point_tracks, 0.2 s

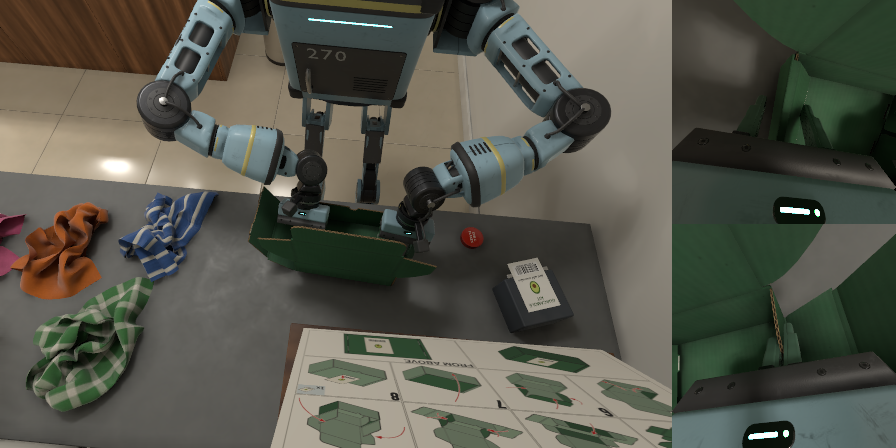R -89 67 923, -15 93 35, -98 -18 6, 2. L 137 77 910, -19 70 69, -97 -22 -4, 48. Base. Camera 896, 3 -44 -90
0: (304.0, 203.8, 0.881)
1: (302.4, 251.8, 0.922)
2: (293.3, 250.1, 0.923)
10: (408.9, 219.9, 0.827)
11: (378.8, 252.4, 0.909)
12: (406.6, 258.8, 0.911)
base: (0.000, 0.000, 0.000)

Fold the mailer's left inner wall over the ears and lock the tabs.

0: (304.0, 204.4, 0.887)
1: (301.5, 252.5, 0.925)
2: (293.4, 250.9, 0.926)
10: (404.7, 220.0, 0.844)
11: (383.7, 257.2, 0.920)
12: (403.3, 260.9, 0.918)
